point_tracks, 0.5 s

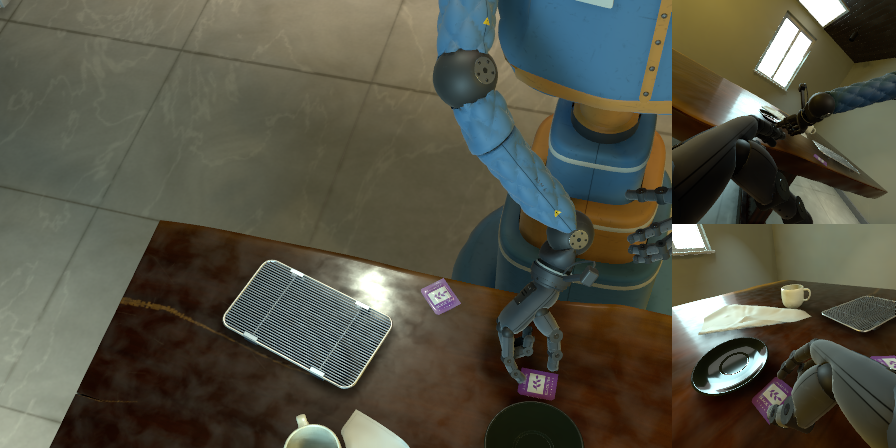R 313 225 1600, 27 92 27, -96 27 3, 23, tips 17 19 123, 26 73 125, 6 44 75, -13 40 67. L 503 -9 1709, -93 13 33, 15 -70 70, 96, tips 17 13 122, 29 -106 123, 6 -107 125, -18 -107 121. Camera 2271, -9 -57 -82
0: (516.6, 297.1, 1.568)
1: (546.7, 362.4, 1.599)
2: (520.3, 369.8, 1.600)
3: (0.017, 0.019, 0.123)
4: (0.026, 0.073, 0.125)
5: (0.006, 0.044, 0.075)
6: (-0.013, 0.040, 0.067)
10: (709.0, 207.5, 1.669)
11: (631.8, 194.1, 1.750)
12: (635.7, 242.0, 1.669)
13: (0.017, 0.013, 0.122)
14: (0.029, -0.106, 0.123)
15: (0.006, -0.107, 0.125)
16: (-0.018, -0.107, 0.121)

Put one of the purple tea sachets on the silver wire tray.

0: (518.7, 299.7, 1.570)
1: (548.1, 365.4, 1.601)
2: (521.7, 372.4, 1.602)
5: (0.006, 0.043, 0.075)
10: (708.8, 207.5, 1.669)
11: (631.7, 194.1, 1.750)
12: (635.6, 242.0, 1.669)
